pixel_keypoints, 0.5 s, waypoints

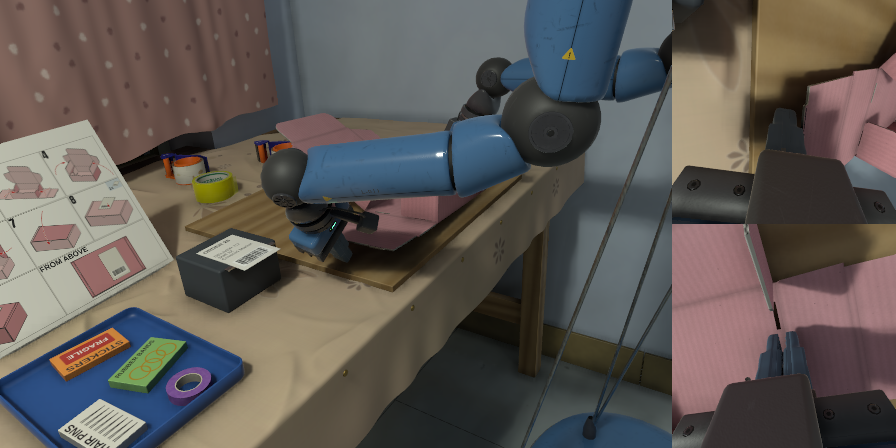R 244 -107 1137, -30 79 53, 60 -27 75, 6. L 9 47 871, 31 48 82, 51 -81 29, 0. Base. Camera 434, -11 -91 -41

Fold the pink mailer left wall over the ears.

R632355492608429502612425497 L496421514525461520507503506 B500500500
